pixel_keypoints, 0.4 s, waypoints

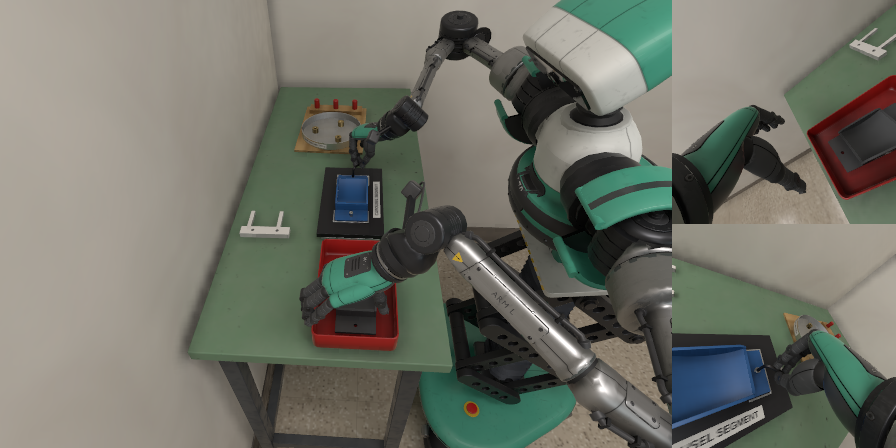R 64 -166 1049, -8 66 75, -72 -56 41, 0, tips 15 39 124, 24 53 126, 6 54 125, -10 43 56, -22 42 51. L 18 129 616, 1 71 70, 100 5 -7, 96, tips 15 10 124, 21 -102 125, 4 -104 125, -12 -104 121, -28 -102 104. Base. Camera 695, -2 -71 -71

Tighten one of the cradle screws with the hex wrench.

R530352495527411496522404498t502516494i498492497m500492496r500500499l500500501 L511547500547625500474618500t500501500i500499500m500501500r500500500l500498500 B500500500
